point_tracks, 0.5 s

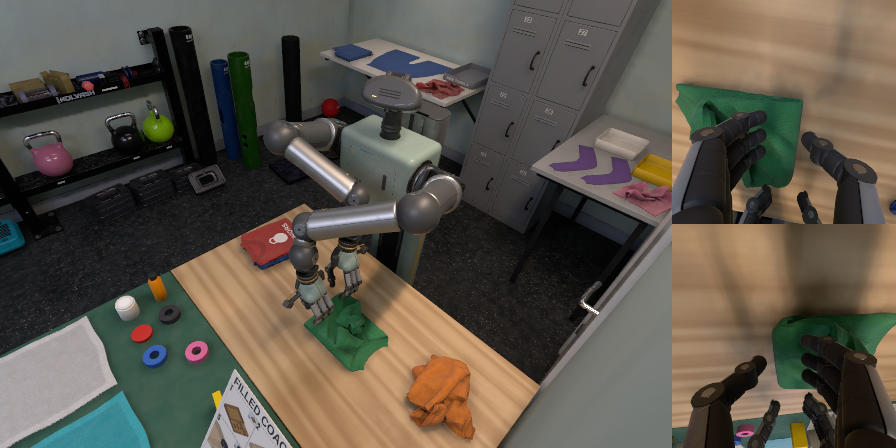R 11 202 1205, -15 89 44, 73 40 -55, 39, tips 0 -29 145, 23 28 146, 0 28 147, -23 28 146. L -65 259 1135, 8 76 64, -71 -41 58, 40, tips 0 29 144, 23 -28 146, 0 -28 147, -23 -28 146. Base. Camera 1824, 3 -75 -66
0: (344.6, 254.4, 1.153)
1: (331.7, 282.1, 1.221)
2: (345.5, 291.2, 1.189)
3: (0.000, -0.029, 0.145)
4: (0.023, 0.028, 0.146)
5: (0.000, 0.028, 0.147)
6: (-0.023, 0.028, 0.146)
10: (308.2, 282.9, 1.058)
11: (306.6, 304.2, 1.152)
12: (320.0, 315.0, 1.118)
13: (0.000, 0.029, 0.144)
14: (0.023, -0.028, 0.146)
15: (0.000, -0.028, 0.147)
16: (-0.023, -0.028, 0.146)
base: (0.000, 0.000, 0.000)

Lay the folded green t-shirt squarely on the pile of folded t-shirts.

0: (346.3, 257.1, 1.153)
1: (333.4, 284.7, 1.221)
2: (347.1, 294.0, 1.187)
3: (0.000, -0.030, 0.145)
5: (0.000, 0.028, 0.146)
10: (308.4, 283.8, 1.061)
11: (306.7, 305.0, 1.155)
12: (320.1, 315.7, 1.121)
13: (0.000, 0.030, 0.144)
14: (0.023, -0.029, 0.147)
15: (0.000, -0.028, 0.146)
